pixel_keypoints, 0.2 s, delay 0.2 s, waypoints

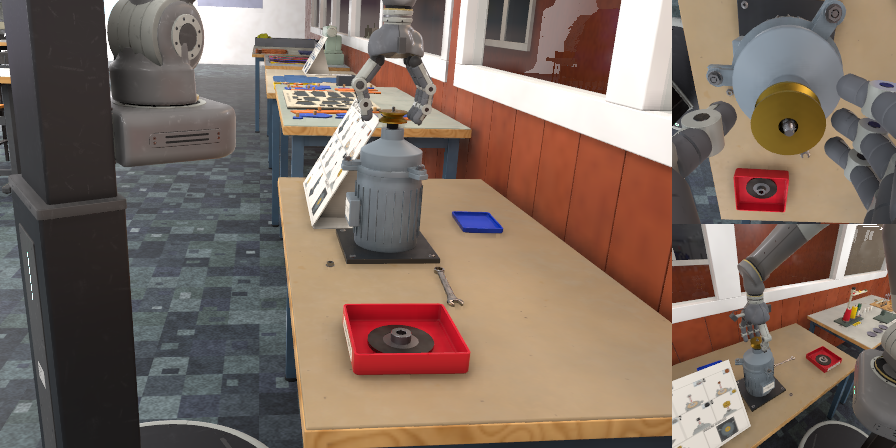R 117 -236 1349, -4 95 30, 99 0 11, 80, tips 0 -52 176, 30 50 178, 0 51 178, -30 50 178. Base. Camera 488, 4 -95 -31

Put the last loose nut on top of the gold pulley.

R558234497530322497580324496t500500500i500500500m500501500r500500500 B500500499
